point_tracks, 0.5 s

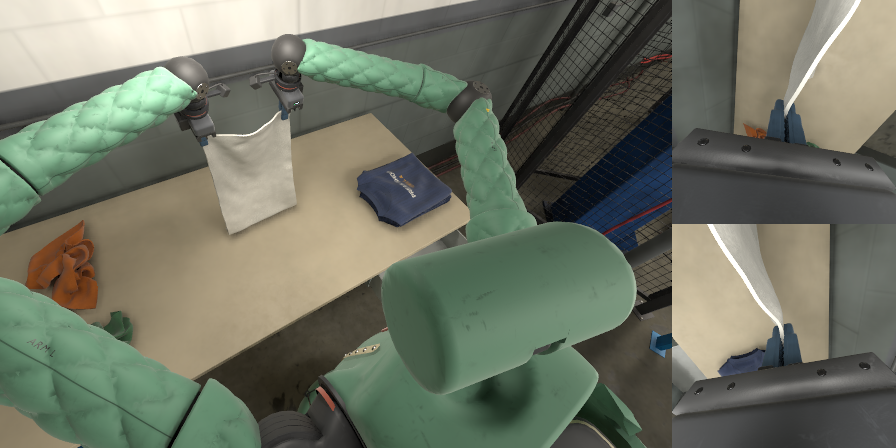R -158 -331 927, -23 36 91, -52 -83 20, 3. L -362 -227 832, -23 36 91, 52 83 -19, 3. Base. Camera 1828, 9 -56 -82
0: (285.9, 82.6, 0.818)
1: (284.4, 116.3, 0.924)
2: (280.8, 110.5, 0.929)
10: (193.3, 108.4, 0.724)
11: (203.4, 142.3, 0.830)
12: (199.8, 135.9, 0.834)
base: (0.000, 0.000, 0.000)

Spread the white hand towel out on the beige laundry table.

0: (299.1, 117.0, 0.842)
1: (296.0, 145.7, 0.948)
2: (292.7, 140.4, 0.953)
10: (210.7, 146.5, 0.747)
11: (218.2, 174.5, 0.854)
12: (215.0, 168.7, 0.858)
